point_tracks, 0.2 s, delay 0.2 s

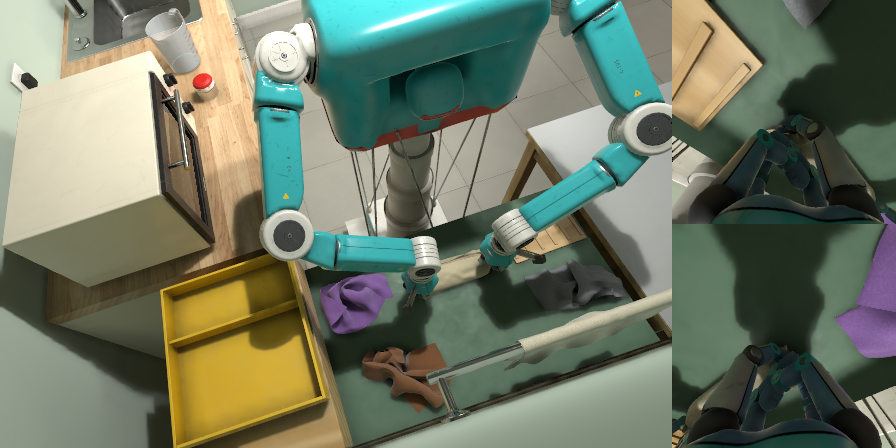R 210 167 1025, 14 46 88, -36 -80 48, 0, tips 0 -1 117, -17 0 78, 0 11 123, 11 0 101. L 396 93 1035, 11 37 92, 38 84 -39, 0, tips 0 10 125, -18 0 77, 0 -1 118, 11 0 98. Base. Camera 1773, -14 -46 -88
0: (419.4, 271.7, 0.920)
1: (419.2, 291.9, 1.020)
2: (415.6, 285.0, 1.030)
3: (0.000, -0.001, 0.117)
4: (-0.017, 0.000, 0.078)
5: (0.000, 0.011, 0.123)
6: (0.011, 0.000, 0.101)
10: (501.4, 243.8, 0.925)
11: (490.9, 262.4, 1.032)
12: (486.8, 255.6, 1.039)
13: (0.000, 0.010, 0.125)
14: (-0.018, 0.000, 0.077)
15: (0.000, -0.001, 0.118)
16: (0.011, 0.000, 0.098)
base: (0.000, 0.000, 0.000)

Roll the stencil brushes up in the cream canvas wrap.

0: (419.8, 269.8, 0.911)
1: (419.6, 290.3, 1.011)
2: (416.0, 283.4, 1.021)
3: (0.000, 0.003, 0.115)
4: (-0.018, 0.000, 0.079)
5: (0.000, 0.001, 0.119)
6: (0.014, 0.000, 0.098)
10: (502.2, 242.1, 0.915)
11: (491.5, 261.0, 1.022)
12: (487.4, 254.2, 1.030)
13: (0.000, 0.011, 0.125)
14: (-0.017, 0.000, 0.079)
15: (0.000, 0.000, 0.118)
16: (0.015, 0.000, 0.093)
base: (0.000, 0.000, 0.001)
